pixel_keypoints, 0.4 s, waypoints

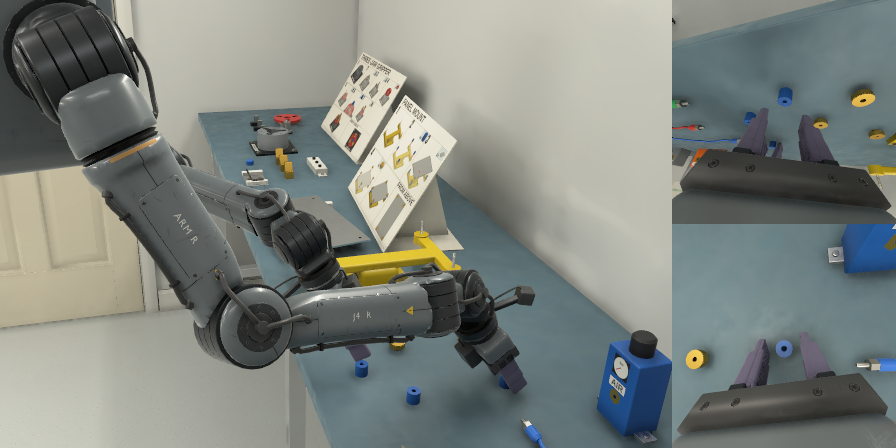R 281 247 1159, 49 69 54, 40 38 -84, 44. L 42 196 1167, 47 83 31, 10 -39 91, 44. Base. Camera 708, 2 -92 -40

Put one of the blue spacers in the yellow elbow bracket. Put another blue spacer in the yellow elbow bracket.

R641656500 L490619511526688510523721510 B500500500
